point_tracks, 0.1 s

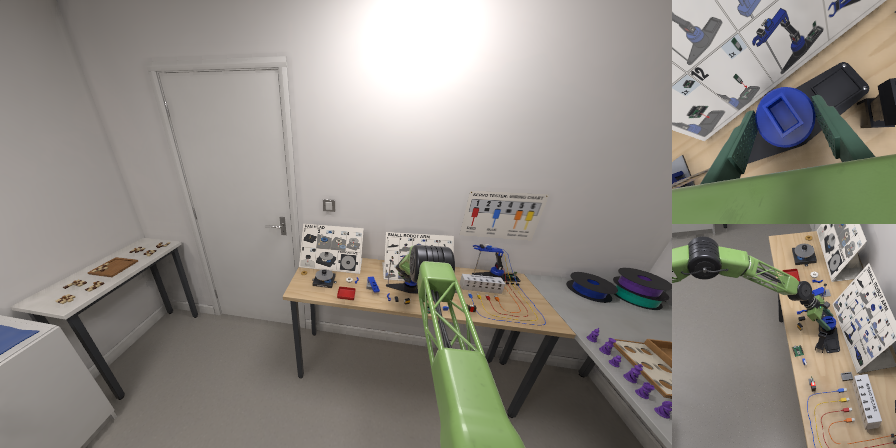R 450 333 1441, 35 47 81, 84 22 -49, 70. Base. Camera 970, 0 -91 -42
0: (408.2, 272.6, 1.344)
1: (402.8, 276.2, 1.463)
2: (417.9, 281.3, 1.419)
base: (0.000, 0.000, 0.000)

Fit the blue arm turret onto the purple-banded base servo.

0: (408.1, 273.3, 1.346)
1: (403.5, 277.1, 1.463)
2: (416.9, 281.7, 1.424)
